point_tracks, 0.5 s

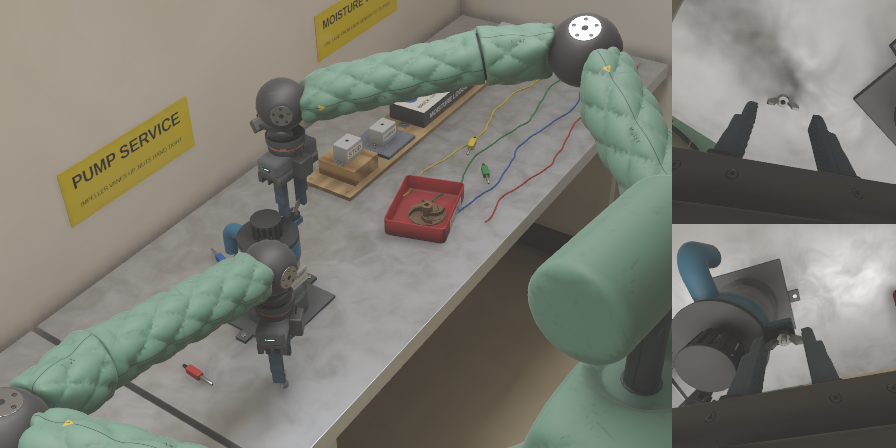R -78 -37 1713, 6 79 60, 61 -51 61, 37. L -91 234 1597, 6 80 60, 11 -60 79, 54. Camera 1199, -6 -80 -60
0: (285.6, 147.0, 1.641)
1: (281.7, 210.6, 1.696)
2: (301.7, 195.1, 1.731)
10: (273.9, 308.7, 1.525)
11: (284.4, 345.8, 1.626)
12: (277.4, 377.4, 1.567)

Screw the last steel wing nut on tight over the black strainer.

0: (285.4, 147.2, 1.641)
1: (286.1, 203.0, 1.715)
2: (297.3, 202.9, 1.713)
10: (273.9, 308.7, 1.525)
11: (284.4, 345.8, 1.626)
12: (277.3, 377.5, 1.567)
